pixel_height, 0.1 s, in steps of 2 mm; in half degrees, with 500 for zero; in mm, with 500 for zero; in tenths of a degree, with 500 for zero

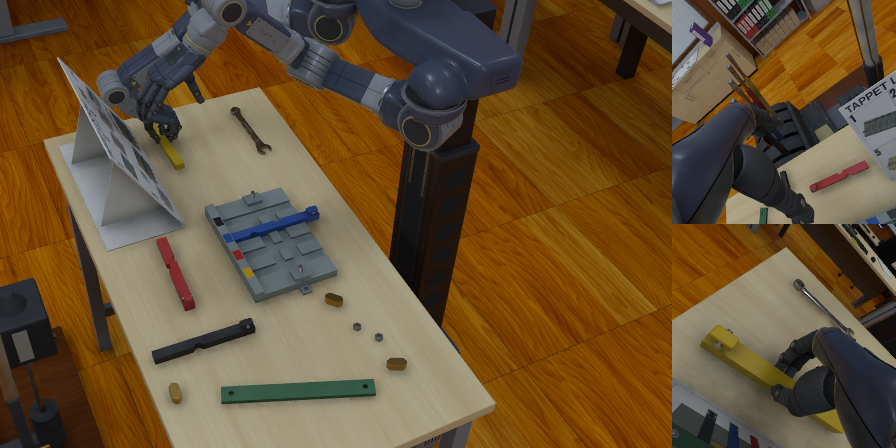R -384 1436 1796, 0 100 0, 84 0 54, 11, tips 15 39 124, 23 65 125, 6 65 125, -10 40 60, -21 39 54. L -270 1027 1390, 0 100 0, 89 0 46, 96, tips 15 12 123, 21 -106 124, 4 -106 125, -13 -107 122, -28 -104 102. Base. Camera 2307, 4 69 72, 100 -5 0

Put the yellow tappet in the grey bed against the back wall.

R161131449500502500489t503523489i499489496m499487494r500500498l500500498 L171104640500500500500 B500500500
